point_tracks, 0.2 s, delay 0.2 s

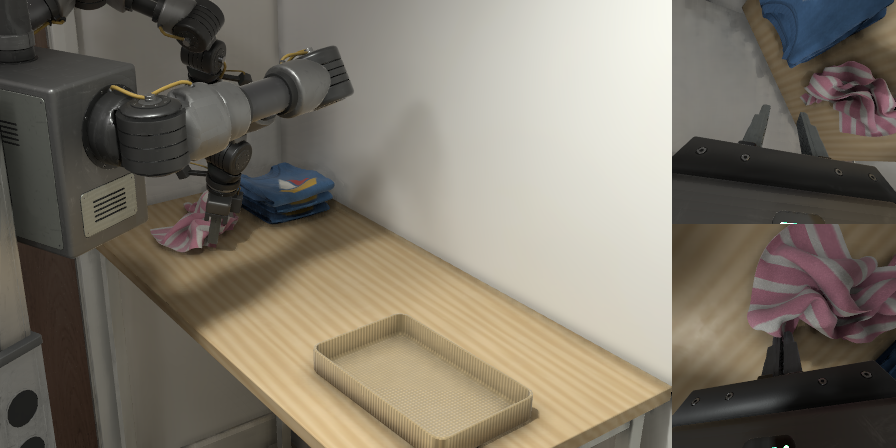R -256 25 2002, -21 81 56, 0 -57 82, 2. L -283 -216 2110, -6 64 77, -12 76 -64, 39. Base. Camera 867, 0 -91 -41
0: (220.6, 187.8, 1.936)
1: (211.8, 238.2, 1.993)
2: (213.0, 232.1, 2.012)
10: (204.3, 84.2, 2.018)
11: (203.8, 134.3, 2.091)
12: (209.2, 115.9, 2.129)
base: (0.000, 0.000, 0.000)

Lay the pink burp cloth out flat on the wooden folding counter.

0: (222.9, 190.6, 1.926)
1: (210.2, 237.6, 1.991)
2: (213.3, 232.0, 2.007)
10: (193.9, 92.2, 2.011)
11: (189.1, 141.2, 2.085)
12: (201.4, 124.2, 2.122)
